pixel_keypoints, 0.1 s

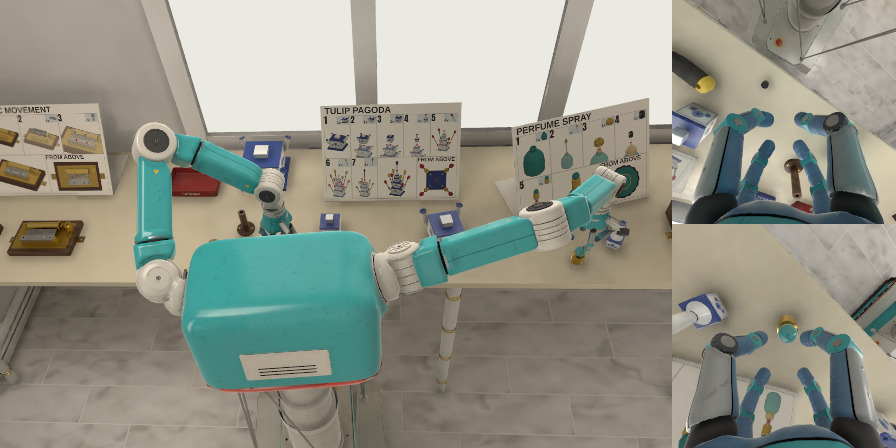R 676 36 1661, 6 63 77, -99 -7 14, 51, tips 0 -32 123, 32 0 123, 0 32 123, -32 0 123. L -154 49 1679, 5 66 75, -24 73 -64, 35, tips 0 24 123, 24 0 123, 0 -24 123, -24 0 123. Base. Camera 1431, -7 -65 -76

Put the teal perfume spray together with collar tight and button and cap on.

R757475500760519500730517500i501500500m500501500r499500500 L451500518453555516460529518t500500500i500500500m500500500r500500500 B500500500
